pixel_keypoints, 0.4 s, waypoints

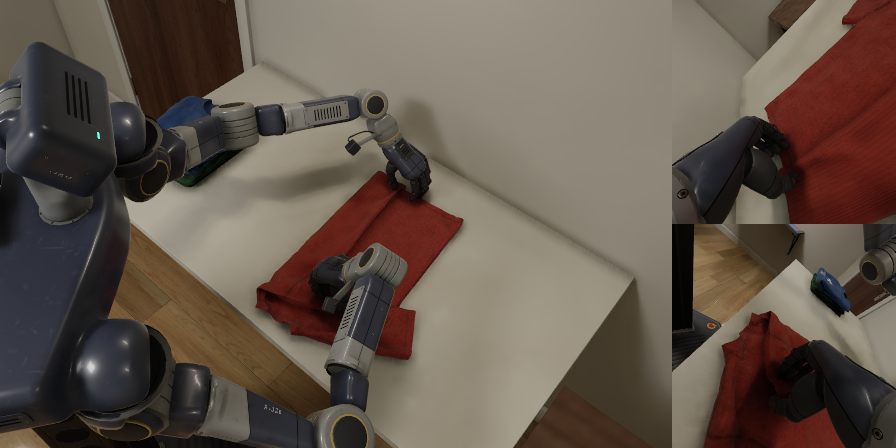R -12 156 1258, 0 64 77, -72 -53 45, 37, tips 15 21 124, 21 73 126, 4 73 125, -13 73 122, -27 75 109. L 163 -80 1468, 4 60 80, -78 -48 40, 36, tips 15 -22 124, 21 -72 126, 4 -72 125, -12 -73 122, -28 -75 110. Base. Camera 1897, 0 -64 -77

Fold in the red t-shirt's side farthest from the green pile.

R498541460510609461486582464t500500500i500501500m500500500r500500500l500500500 L575377469563425470580438472t500500500i500500500m500500500r500500500l500500500 B500500500
